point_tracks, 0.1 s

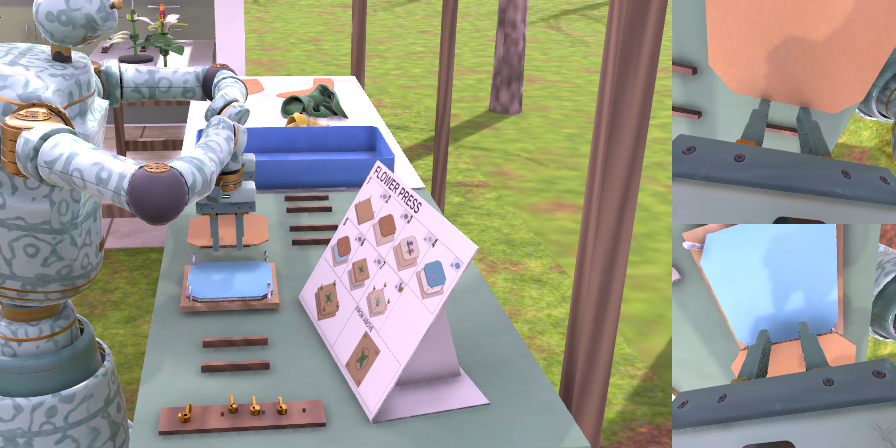R -209 38 1665, -1 93 38, -99 3 -10, 33. L -227 -29 1830, -3 93 37, -99 1 -11, 33. Base. Camera 735, 2 -93 -37
0: (224.2, 184.3, 1.620)
1: (240.7, 242.4, 1.667)
2: (212.9, 243.4, 1.662)
10: (227.0, 155.4, 1.785)
11: (215.4, 209.6, 1.827)
12: (240.5, 209.3, 1.833)
base: (0.000, 0.000, 0.000)

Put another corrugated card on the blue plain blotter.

0: (224.2, 192.5, 1.574)
1: (240.5, 251.7, 1.623)
2: (212.0, 252.6, 1.618)
10: (227.0, 162.4, 1.734)
11: (215.5, 218.6, 1.773)
12: (241.2, 218.1, 1.779)
